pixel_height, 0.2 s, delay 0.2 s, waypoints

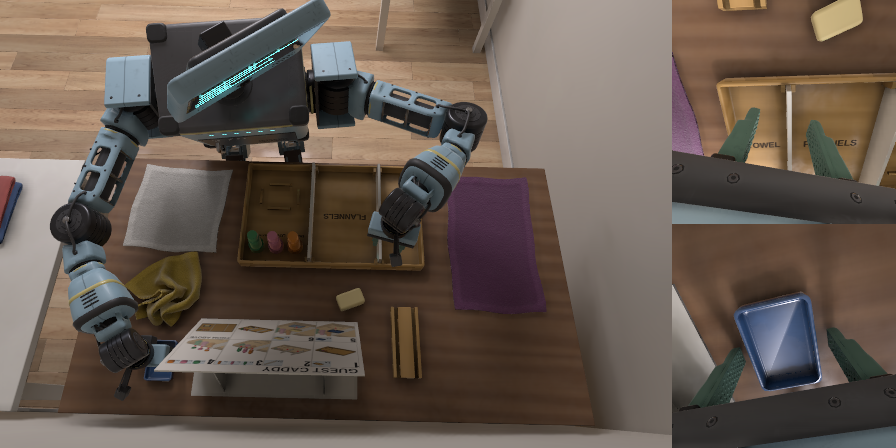R -438 1135 105, 0 100 0, -100 0 2, 90. L 142 994 369, -1 100 1, -96 -1 28, 52. Base. Camera 1157, 1 92 39, 100 -1 0

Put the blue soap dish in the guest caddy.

R159359022500499500456 L387243163 B500500500
